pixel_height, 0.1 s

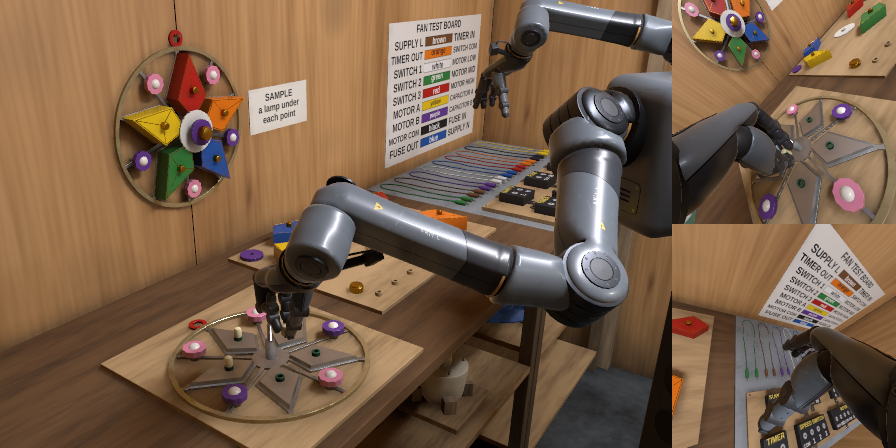R 383 302 1568, 0 100 0, -30 0 95, 96, tips 17 -13 122, 29 106 123, 6 107 125, -18 107 121. L -73 488 841, -6 99 10, 53 12 -84, 4, tips 16 -36 124, 24 -56 125, 6 -57 124, -13 -42 57. Base. Camera 586, 0 36 93, 100 0 0

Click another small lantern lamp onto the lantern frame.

R491107283 L281348071499491500496t501491497i500504499m500503499r500501501 B500500500
